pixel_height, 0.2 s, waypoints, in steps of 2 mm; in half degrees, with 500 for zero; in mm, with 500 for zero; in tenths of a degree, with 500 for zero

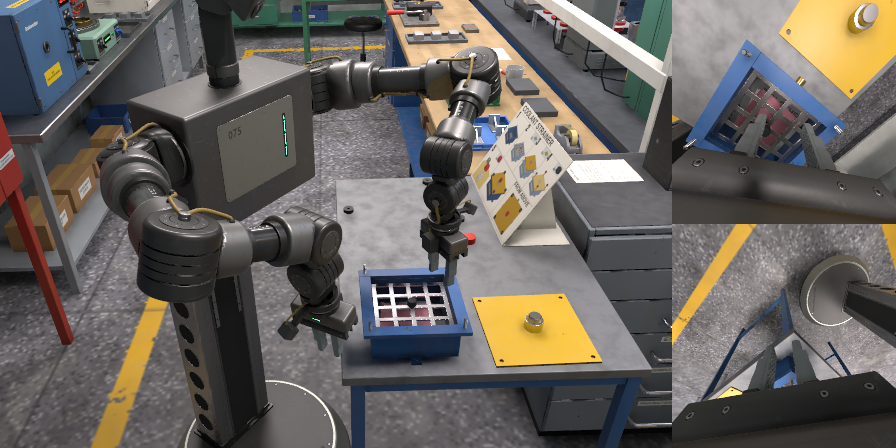R -31 797 816, 9 98 15, -88 0 48, 23. L 214 803 1044, 3 100 2, 45 0 -89, 49. Base. Camera 1814, -1 54 84, 100 3 0

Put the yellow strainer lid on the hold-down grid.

R330345509500500501500 L493278495501569490508 B500500500
